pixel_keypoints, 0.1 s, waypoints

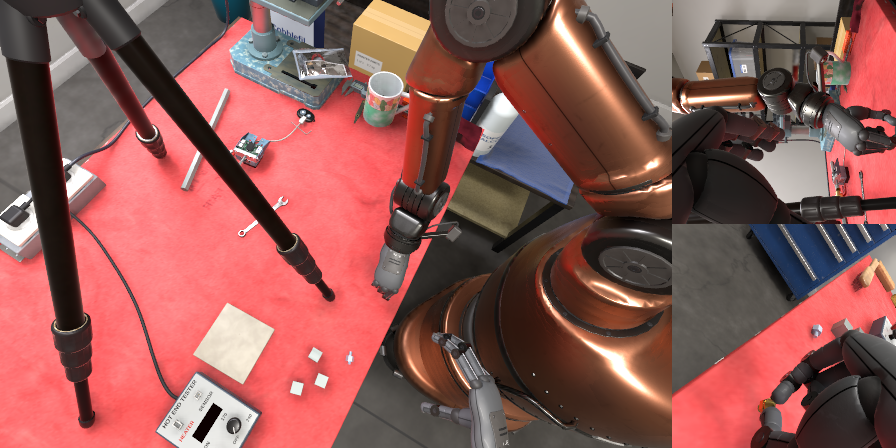R 102 122 690, -6 40 91, -35 85 -40, 2, tips 14 25 92, 16 43 92, 6 38 54, -9 36 47. L 140 207 477, -59 -16 79, -27 96 0, 81, tips 13 10 103, 18 -89 104, 3 -89 105, -11 -90 102. Camera 1466, 6 -41 -91

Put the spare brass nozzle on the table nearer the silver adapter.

R562570527550590520548601524t502512494i503489492m500500501r500500500 L688805498590774500609670498
